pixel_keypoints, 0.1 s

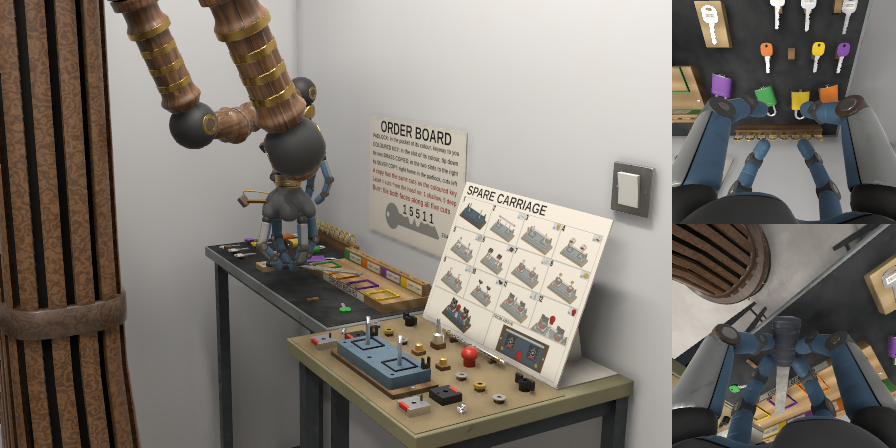R -106 90 1961, 1 98 20, 83 -12 54, 36, tips 0 -30 175, 26 8 175, 4 26 177, -25 -6 176. L -92 -74 2294, 0 97 23, -95 -7 30, 70, tips 0 45 179, 44 0 179, 0 -45 179, -44 0 179. Base. Camera 598, 0 -97 -23

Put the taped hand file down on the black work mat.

R451481504444558508461554501t501517491i481476489m482476484r520521488 L465393500449457501482460499t500500500i500500500m500500500r500500500 B500500500
